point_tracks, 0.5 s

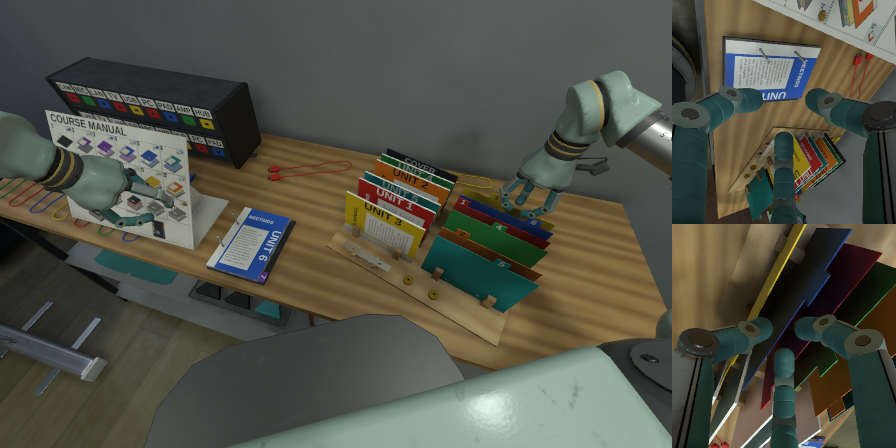R 408 -41 618, 1 61 79, -57 65 -50, 22, tips 0 -19 147, 16 9 147, -16 10 146. L -365 -41 558, 26 25 93, -46 -82 35, 40, tips 0 28 147, 24 -14 146, -24 -14 146. Base. Head -13 52. Camera 652, 0 -61 -79
0: (550.5, 162.6, 0.523)
1: (520.1, 199.0, 0.629)
2: (515.5, 210.7, 0.608)
3: (0.000, -0.019, 0.147)
4: (0.016, 0.009, 0.147)
5: (-0.016, 0.010, 0.146)
10: (89.1, 179.0, 0.446)
11: (150.4, 191.2, 0.569)
12: (157.3, 214.8, 0.548)
13: (0.000, 0.028, 0.147)
14: (0.024, -0.014, 0.146)
15: (-0.024, -0.014, 0.146)
base: (0.000, 0.000, 0.000)
head: (-0.228, 0.909)

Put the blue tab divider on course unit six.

0: (537.0, 185.0, 0.536)
1: (511.8, 210.6, 0.648)
2: (505.7, 223.9, 0.632)
3: (0.000, -0.020, 0.147)
4: (0.017, 0.009, 0.147)
10: (89.1, 179.1, 0.447)
11: (150.3, 191.2, 0.569)
12: (157.2, 214.9, 0.548)
14: (0.024, -0.014, 0.147)
15: (-0.024, -0.014, 0.147)
